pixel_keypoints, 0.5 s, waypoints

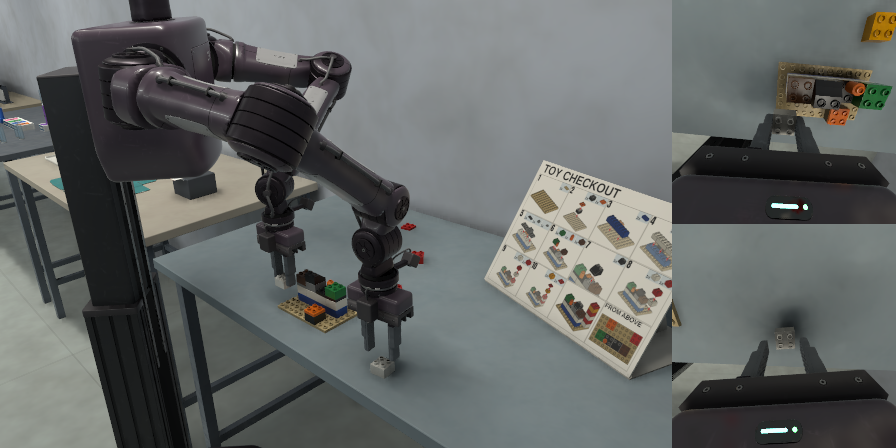R 82 223 1072, 7 93 37, 75 20 -63, 44. L -112 116 1303, 7 93 37, 68 23 -70, 30. Base. Camera 658, -7 -93 -37

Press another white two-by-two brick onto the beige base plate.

R542595500 L445530512452606520447601504 B500500500
